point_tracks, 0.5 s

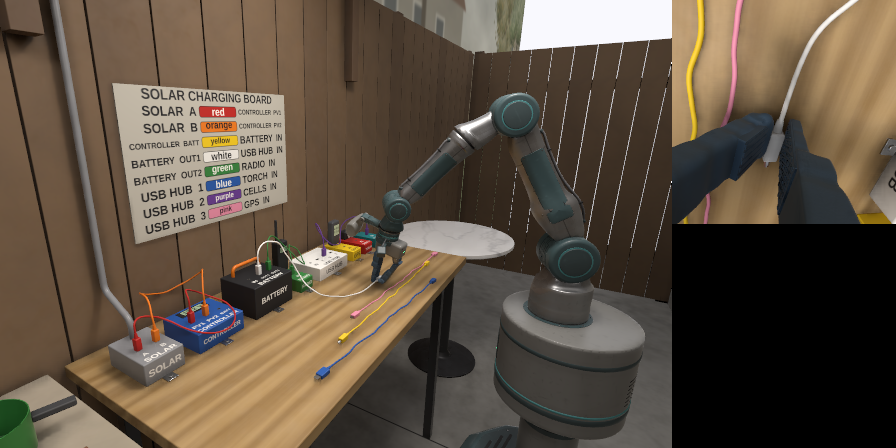R 127 168 1204, -18 88 43, -79 -39 47, 11. Base. Camera 513, 0 -96 -27
0: (384.7, 243.8, 1.152)
1: (379.9, 279.0, 1.197)
2: (371.5, 274.5, 1.212)
base: (0.000, 0.000, 0.000)

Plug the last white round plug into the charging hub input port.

0: (387.6, 227.8, 1.146)
1: (375.0, 262.7, 1.187)
2: (370.4, 259.0, 1.199)
